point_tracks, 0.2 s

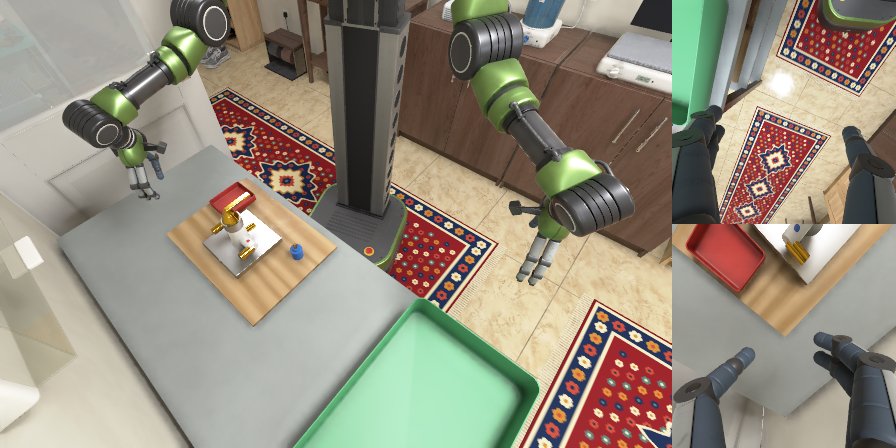R -486 -106 882, 7 67 74, 8 74 -67, 64, tips 0 -41 146, 12 40 147, -12 40 147. L 418 53 703, 5 59 80, 41 -75 52, 126, tips 0 75 145, 12 -74 147, -12 -74 147. Base. Camera 828, -5 -59 -80
0: (130.6, 145.9, 0.793)
1: (158.6, 173.5, 0.910)
2: (149.6, 194.1, 0.854)
3: (0.000, -0.041, 0.146)
4: (0.012, 0.040, 0.147)
5: (-0.012, 0.040, 0.147)
10: (558.0, 213.0, 0.606)
11: (533.5, 222.2, 0.741)
12: (526.9, 276.0, 0.664)
13: (0.000, 0.075, 0.145)
14: (0.012, -0.074, 0.147)
15: (-0.012, -0.074, 0.147)
base: (0.000, 0.000, 0.000)

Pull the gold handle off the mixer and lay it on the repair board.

0: (135.0, 144.2, 0.790)
1: (159.7, 174.4, 0.901)
2: (157.6, 190.2, 0.856)
3: (0.000, -0.036, 0.146)
4: (0.012, 0.036, 0.147)
5: (-0.012, 0.036, 0.147)
10: (557.9, 212.8, 0.606)
11: (533.4, 222.1, 0.741)
12: (526.9, 275.9, 0.664)
